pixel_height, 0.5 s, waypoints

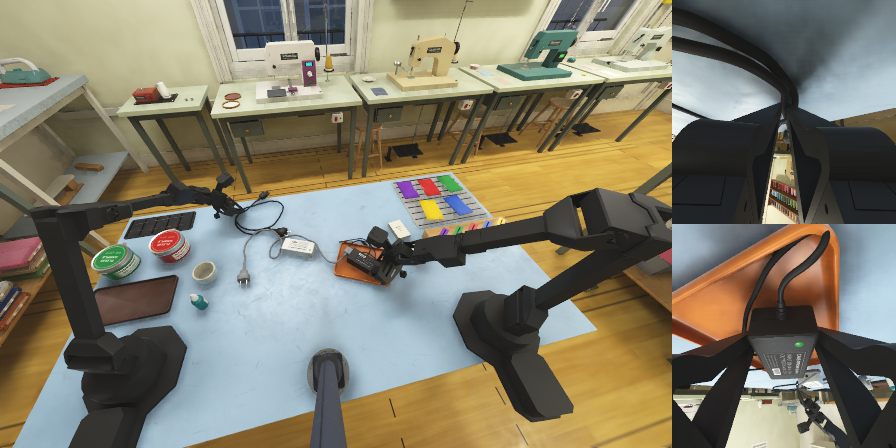R 123 638 367, -45 85 27, -54 -2 -84, 48. L -379 648 638, 49 77 41, -72 9 69, 5. Camera 665, 0 76 65, 100 0 0

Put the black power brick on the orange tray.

R373267028500500499496 L252202017501542498496
